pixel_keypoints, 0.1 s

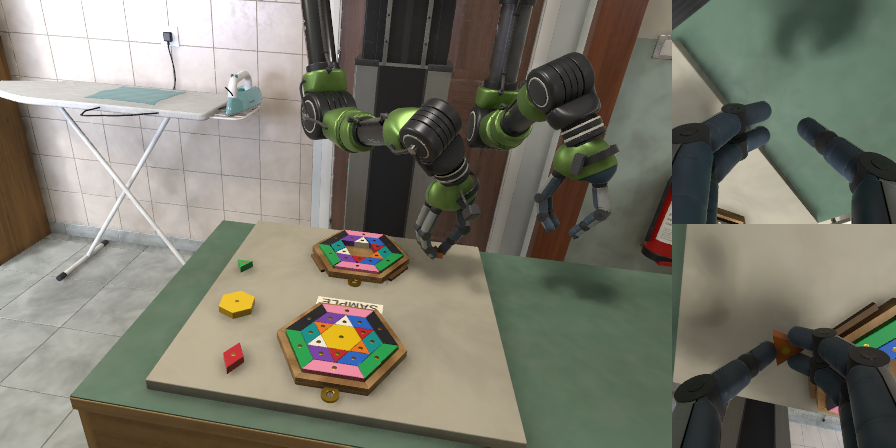R 187 43 842, -12 86 49, -94 5 -32, 8, tips 0 -14 145, 12 12 146, -12 9 147. L 388 2 773, -6 89 45, 71 36 -60, 21, tips 0 20 145, 12 -19 147, -12 -18 147. Base. Camera 1307, 5 -89 -45

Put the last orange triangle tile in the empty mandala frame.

R573437516558519519548514531t500505498i500497500m500496499 L746399500739507498711493502t500500500i500500500m500500500 B500500500
